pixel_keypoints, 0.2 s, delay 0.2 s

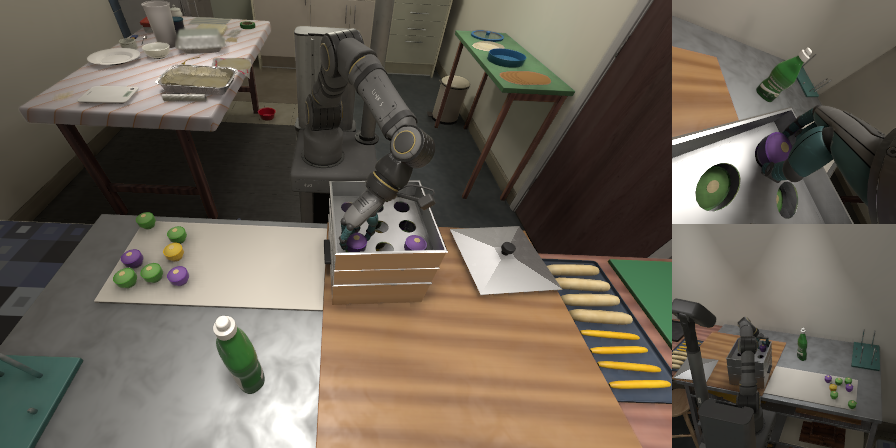R 41 36 634, -4 68 73, -88 33 -35, 27, tips 13 11 104, 12 65 105, 5 37 54. Base. Camera 1554, 4 -68 -73

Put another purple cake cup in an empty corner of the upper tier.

R524468516524527509511534518t500508499i500493499m500500500 B500500500
